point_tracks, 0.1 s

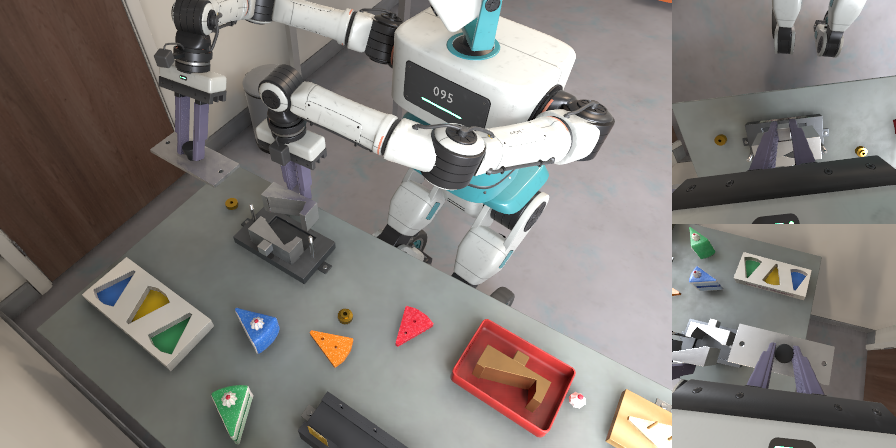R -299 -151 971, -17 86 48, -86 -37 34, 31. L -76 -63 988, 6 63 77, 83 40 -39, 22. Camera 832, -5 -63 -78
0: (191.3, 91.7, 0.913)
1: (199.3, 153.5, 0.962)
2: (180.5, 145.8, 0.980)
10: (291.5, 149.6, 0.895)
11: (306.9, 196.4, 0.980)
12: (291.0, 188.9, 0.996)

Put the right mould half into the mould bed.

0: (191.5, 91.1, 0.912)
1: (193.9, 150.7, 0.966)
2: (186.1, 147.5, 0.974)
10: (291.5, 160.7, 0.915)
11: (302.1, 203.9, 1.004)
12: (294.8, 200.1, 1.011)
